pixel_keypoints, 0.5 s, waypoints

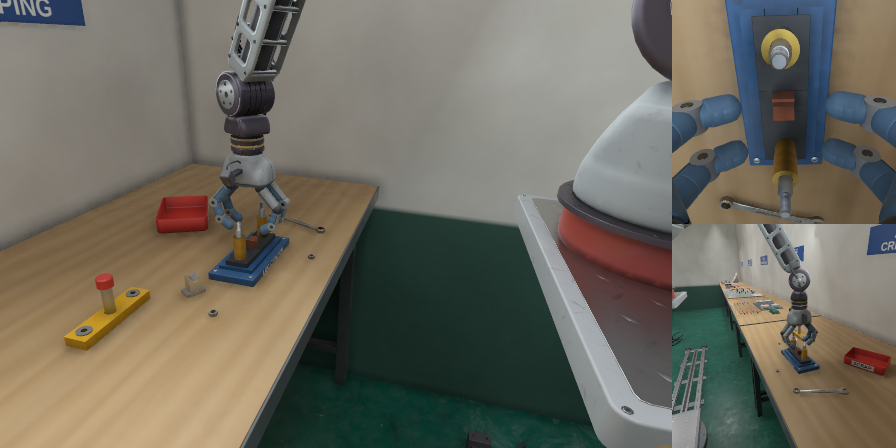R -166 5 830, -4 92 40, -97 -14 21, 53, tips 18 -34 134, 18 35 134, -18 35 134, -18 -34 134. Base. Camera 416, 4 -92 -40

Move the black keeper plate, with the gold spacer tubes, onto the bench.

R413454526431541526401535524t500500500i500500500m500500500r500500499 B500500500
